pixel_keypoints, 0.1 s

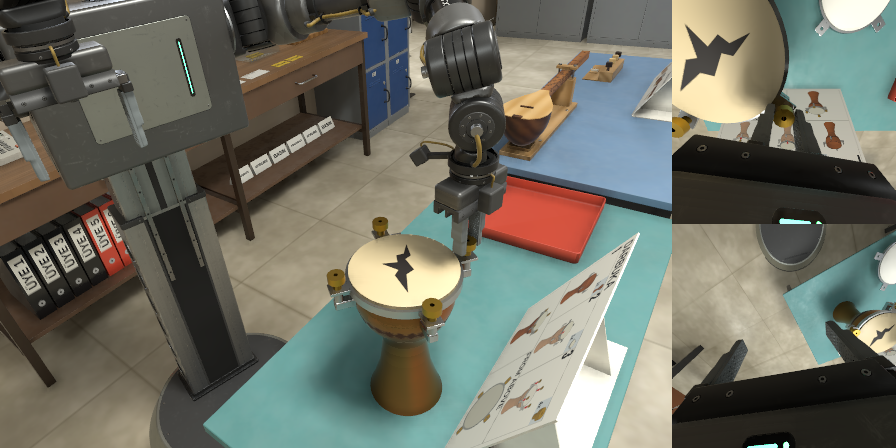R -305 -90 595, 10 82 57, 79 -41 45, 110. L 207 28 751, 10 82 57, 77 -42 47, 27. Base. Camera 780, -10 -82 -57

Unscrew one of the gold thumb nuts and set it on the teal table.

R215246499 L634427499639511507619541491 B500500500
